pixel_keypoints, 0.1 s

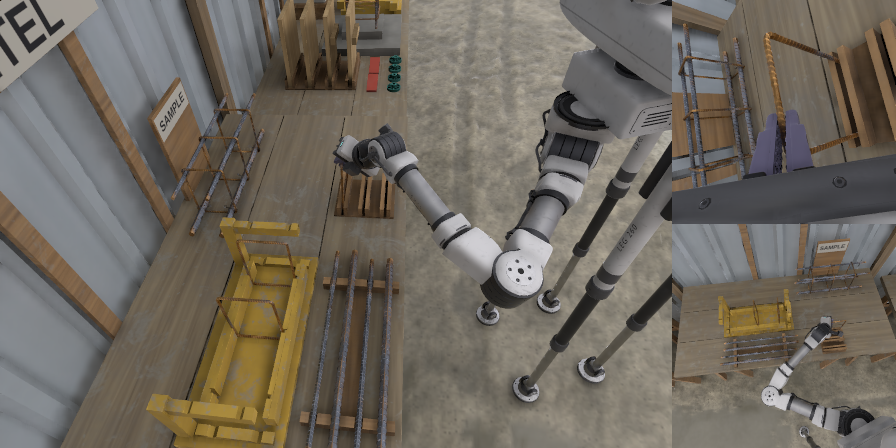R 12 -165 1108, -43 -2 90, 79 47 39, 5. Base. Camera 873, -7 -66 -75

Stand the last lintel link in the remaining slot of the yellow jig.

R526393493501398495506404493 B500500500
